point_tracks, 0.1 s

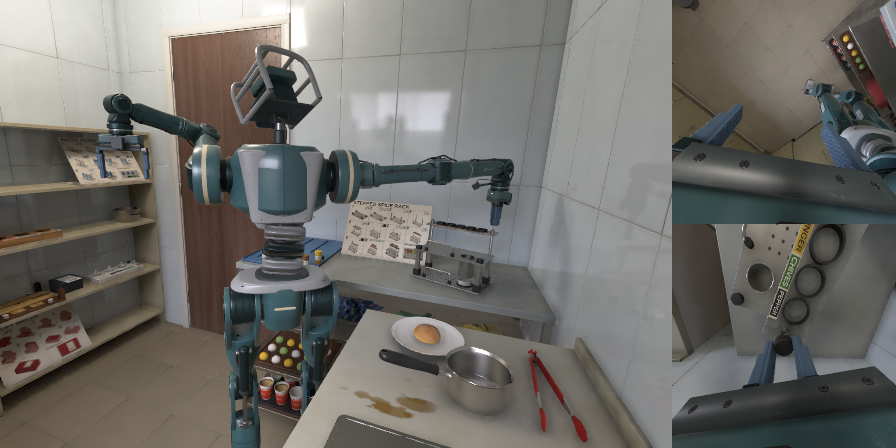R 618 -11 1287, -3 97 22, 9 -22 97, 24. L -665 -157 1043, -3 98 22, 97 -2 25, 110. Base. Camera 519, 3 -98 -22
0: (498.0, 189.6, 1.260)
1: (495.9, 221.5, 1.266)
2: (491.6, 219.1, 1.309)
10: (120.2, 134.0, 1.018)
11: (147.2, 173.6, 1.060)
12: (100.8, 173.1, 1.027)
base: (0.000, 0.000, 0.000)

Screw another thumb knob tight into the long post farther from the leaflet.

0: (497.8, 190.0, 1.262)
1: (494.5, 221.3, 1.279)
2: (492.5, 220.2, 1.298)
